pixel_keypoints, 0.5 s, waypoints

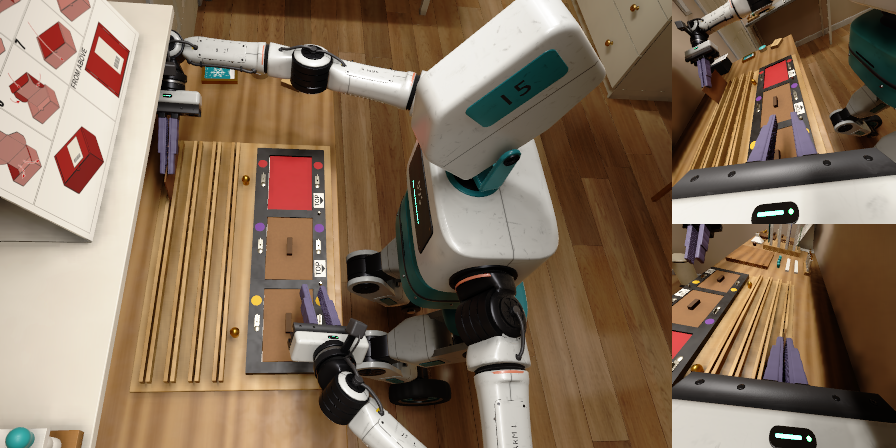R -364 -119 1070, -5 100 5, -99 -4 -15, 5. L -44 136 972, -22 -50 84, 94 14 33, 26. Base. Camera 1018, 10 -48 -87

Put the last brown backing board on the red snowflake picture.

R332323483335408482326407483 L489664500
